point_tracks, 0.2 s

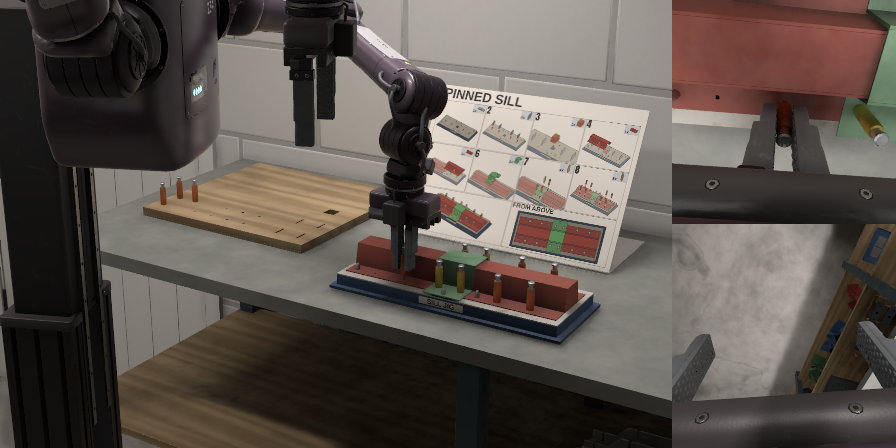R -23 -115 1259, 0 94 34, 18 -33 93, 110. L 113 63 1861, 1 94 33, 84 18 -52, 11. Base. Camera 746, -1 -94 -33
0: (313.7, 13.2, 1.219)
1: (302.9, 135.4, 1.199)
2: (325.6, 106.9, 1.319)
10: (403.8, 192.0, 1.821)
11: (411.1, 262.5, 1.853)
12: (395.0, 258.9, 1.869)
base: (0.000, 0.000, 0.000)

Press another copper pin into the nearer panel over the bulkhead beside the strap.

0: (313.4, 13.3, 1.219)
1: (302.8, 135.5, 1.199)
2: (325.4, 107.0, 1.319)
10: (403.7, 197.2, 1.824)
11: (408.1, 266.9, 1.859)
12: (397.6, 264.6, 1.869)
